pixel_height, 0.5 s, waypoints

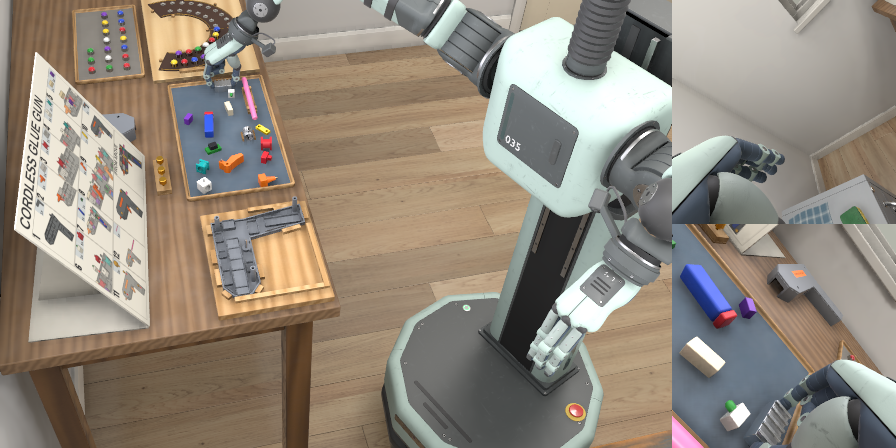R -200 1074 1413, 1 100 0, -98 1 -22, 19, tips 13 17 104, 12 61 105, 5 37 56, -9 34 50. L 313 790 563, 0 100 0, 80 0 60, 81, tips 13 10 103, 18 -89 104, 3 -89 105, -11 -90 102. Base. Camera 1096, 3 73 68, 100 -4 0

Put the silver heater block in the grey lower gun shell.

R220068064500498500485t501517496i502484496m500501497r500501499 L564335306 B500500500
